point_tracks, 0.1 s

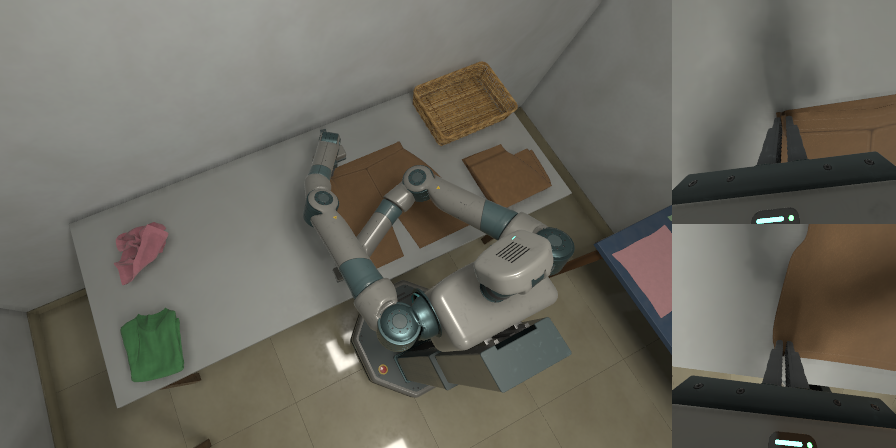R 50 208 1524, -3 33 94, 90 -39 17, 6. L -30 -217 1670, -2 33 94, 91 -39 16, 9. Base. Camera 1519, 3 -33 -94
0: (349.7, 268.8, 1.411)
1: (344.7, 277.0, 1.522)
2: (350.7, 274.2, 1.526)
10: (328.3, 159.4, 1.557)
11: (331.1, 171.7, 1.672)
12: (325.1, 174.2, 1.667)
base: (0.000, 0.000, 0.000)

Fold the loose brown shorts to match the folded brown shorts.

0: (350.8, 268.3, 1.414)
1: (346.2, 276.3, 1.525)
2: (351.4, 273.9, 1.529)
10: (329.3, 159.5, 1.560)
11: (331.6, 171.9, 1.675)
12: (326.4, 174.0, 1.671)
